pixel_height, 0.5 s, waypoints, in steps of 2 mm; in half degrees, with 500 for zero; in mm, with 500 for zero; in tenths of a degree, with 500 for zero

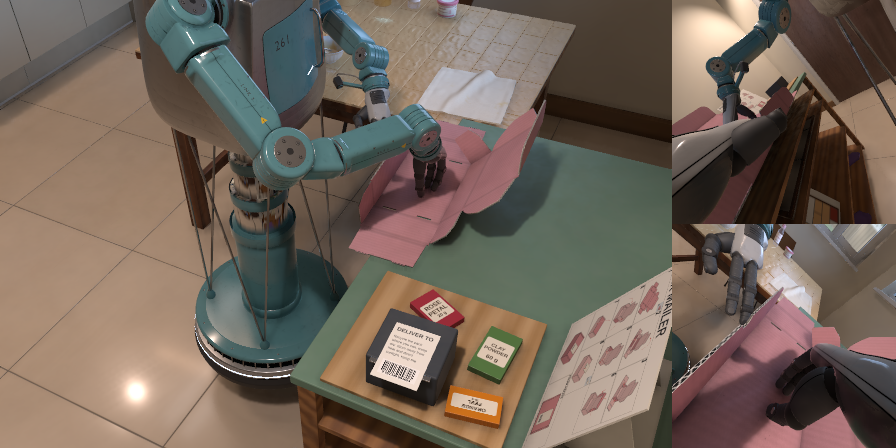R 171 960 1199, -6 99 -10, 56 12 82, 23, tips 15 28 125, 21 66 125, 4 66 126. L 76 984 1380, 5 95 -29, -17 30 94, 41, tips 56 -91 68, 27 -144 97, 7 -150 105. Base. Camera 1780, -2 66 75, 100 2 0

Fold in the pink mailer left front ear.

R423191404499500502510t500500500i501517502m500503501 L395156392498500500504t501500501i500500500m487493491 B500500500
